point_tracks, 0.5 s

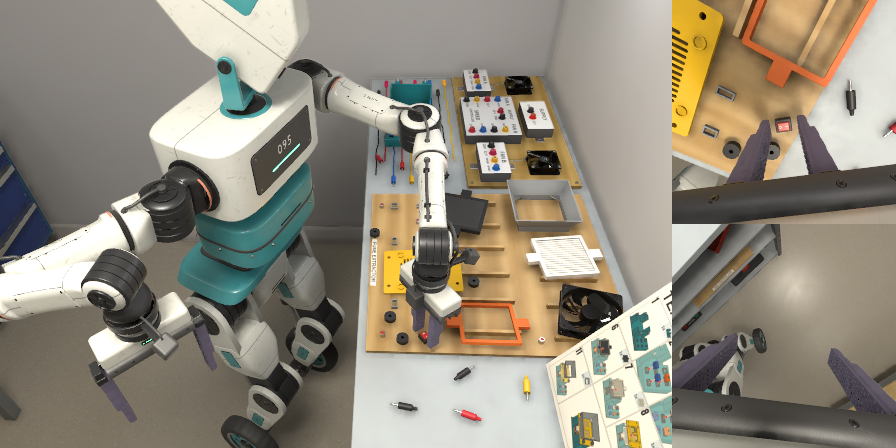R -260 254 863, 6 72 69, -79 46 -40, 128. L 185 225 1132, 6 72 69, 52 57 -64, 38. Base. Camera 993, -6 -72 -69
0: (147.0, 341.4, 0.780)
1: (211.4, 358.5, 0.893)
2: (125.3, 412.8, 0.833)
10: (427.9, 295.4, 1.049)
11: (433.6, 341.9, 1.114)
12: (416.2, 322.4, 1.151)
base: (0.000, 0.000, 0.000)

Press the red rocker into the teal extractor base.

0: (147.2, 341.5, 0.780)
1: (211.5, 358.6, 0.893)
2: (125.4, 413.0, 0.833)
10: (427.5, 297.5, 1.054)
11: (427.5, 337.2, 1.130)
12: (421.5, 330.5, 1.143)
